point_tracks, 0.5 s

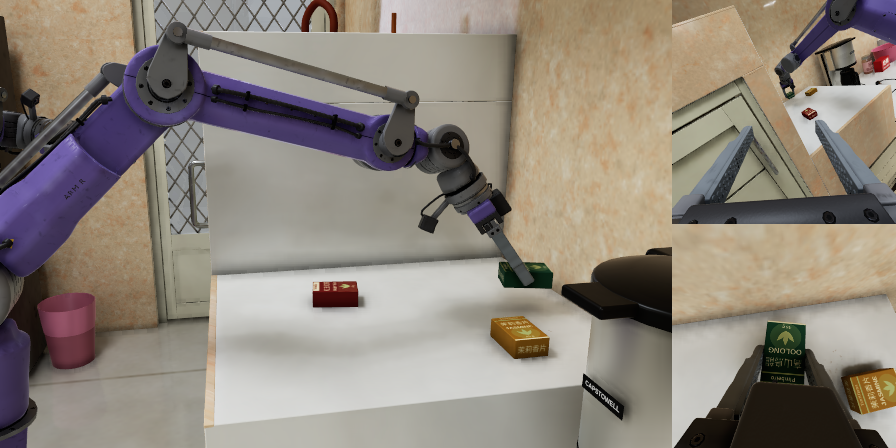R 298 75 945, 58 80 16, -8 25 -97, 49. L -424 -148 1108, 95 17 -25, -30 55 -78, 80. Camera 370, 0 -97 -25
0: (479.9, 210.0, 0.926)
1: (515.3, 263.1, 0.978)
2: (525.1, 277.0, 0.912)
10: (57.7, 136.2, 1.138)
11: (94.3, 156.8, 1.069)
12: (126.0, 133.1, 1.147)

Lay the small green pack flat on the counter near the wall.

0: (498.2, 219.1, 0.926)
1: (524.9, 268.7, 0.992)
2: (544.8, 282.1, 0.928)
10: (57.7, 136.2, 1.138)
11: (94.4, 156.8, 1.069)
12: (126.1, 133.1, 1.147)
